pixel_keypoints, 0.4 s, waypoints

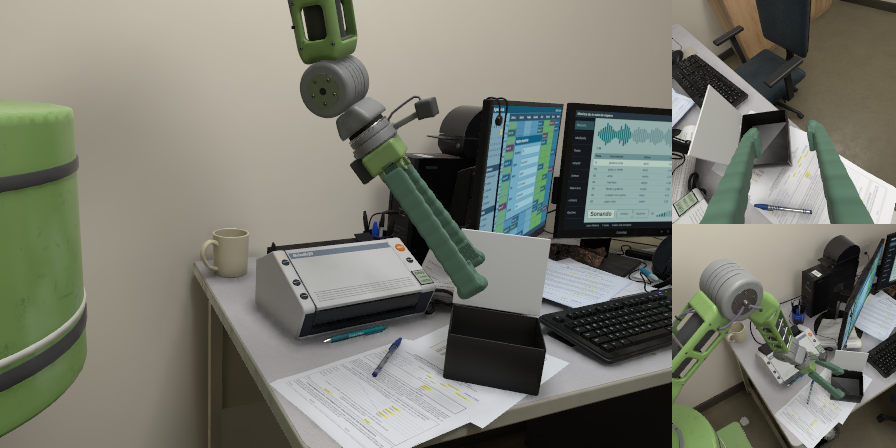R 189 65 769, 60 80 10, -22 29 -93, 78. Camera 419, 6 -97 -24

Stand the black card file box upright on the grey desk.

done
